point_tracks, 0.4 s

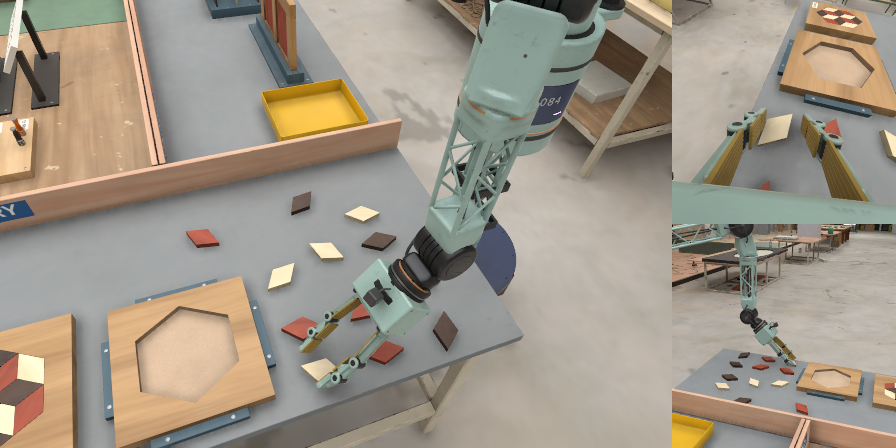R -31 275 936, -67 68 30, -46 -69 56, 70. Base. Camera 928, 5 -65 -76
0: (360.3, 323.1, 0.900)
1: (329.5, 379.8, 0.911)
2: (309.9, 341.2, 0.961)
base: (0.000, 0.000, 0.000)

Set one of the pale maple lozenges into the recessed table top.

0: (366.5, 324.2, 0.876)
1: (330.7, 379.2, 0.890)
2: (314.8, 338.3, 0.944)
